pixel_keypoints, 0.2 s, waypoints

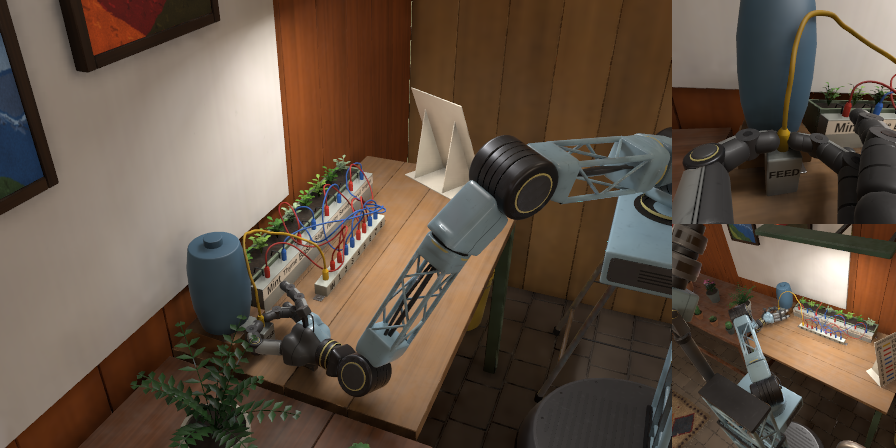R -165 209 1367, -80 -28 54, 60 -44 66, 9, tips 0 -18 157, 30 94 176, 0 15 160, -30 95 176. Base. Camera 1750, -3 -86 -51

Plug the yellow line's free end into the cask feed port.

R466673500417648498429634502t500494500i500505497m500506500r500505498 B500500500
